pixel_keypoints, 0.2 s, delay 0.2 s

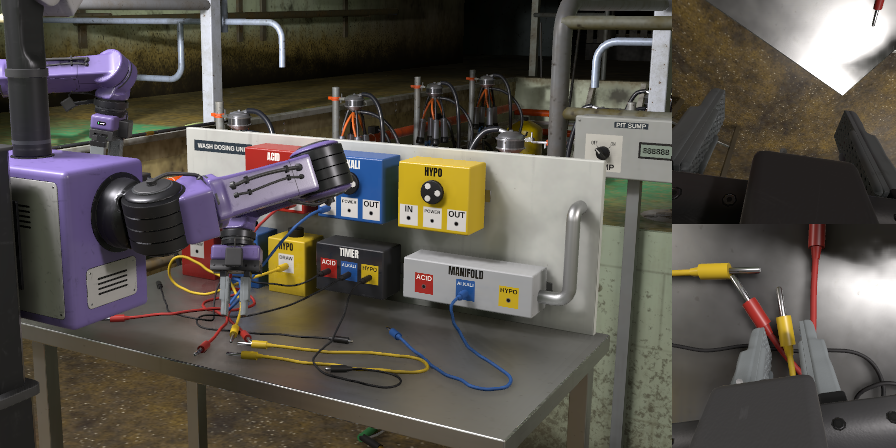R -195 165 1833, -2 98 -21, -100 -2 5, 26. L -485 -111 2006, -14 96 23, -11 21 -97, 94. Base. Camera 610, 0 -98 -22

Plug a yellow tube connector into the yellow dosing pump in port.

R401539501410631500386630501 L275335499 B500500500
